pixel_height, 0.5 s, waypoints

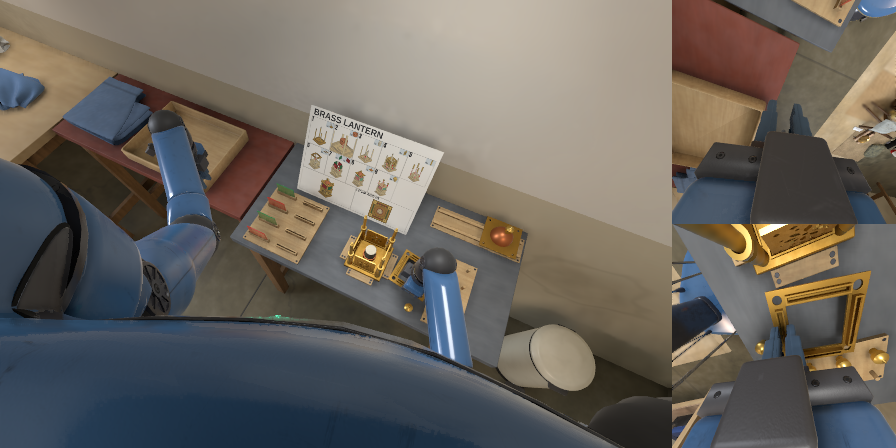R 214 878 236, -8 100 4, 56 1 83, 10. L -403 764 530, -1 100 0, -26 0 -97, 22. Base. Camera 932, 0 89 45, 100 0 0

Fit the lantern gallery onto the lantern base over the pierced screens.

R416264213512500498490 L202180168 B500500500
